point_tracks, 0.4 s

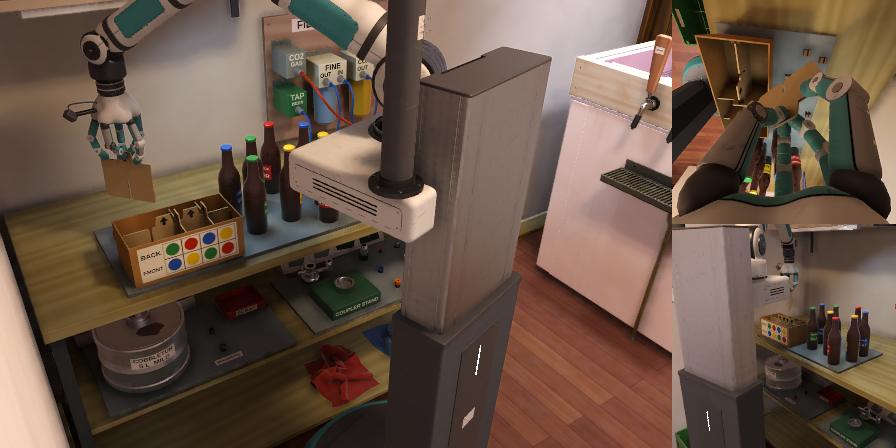R -494 -163 1441, -1 85 53, 29 -50 81, 1, tips 0 -5 144, 41 -13 147, 6 8 144, -6 8 144, -41 -13 147. Base. Camera 888, 1 -85 -52
0: (113.3, 103.8, 1.377)
1: (120.1, 154.7, 1.432)
2: (125.2, 151.0, 1.449)
3: (0.000, -0.005, 0.144)
4: (0.041, -0.013, 0.147)
5: (0.006, 0.008, 0.144)
6: (-0.006, 0.008, 0.144)
7: (-0.041, -0.013, 0.147)
base: (0.000, 0.000, 0.000)

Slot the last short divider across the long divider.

0: (118.8, 104.5, 1.343)
1: (124.8, 156.4, 1.399)
2: (131.8, 153.3, 1.413)
3: (0.000, 0.016, 0.128)
4: (0.041, -0.014, 0.147)
5: (-0.003, -0.002, 0.136)
6: (0.002, -0.002, 0.136)
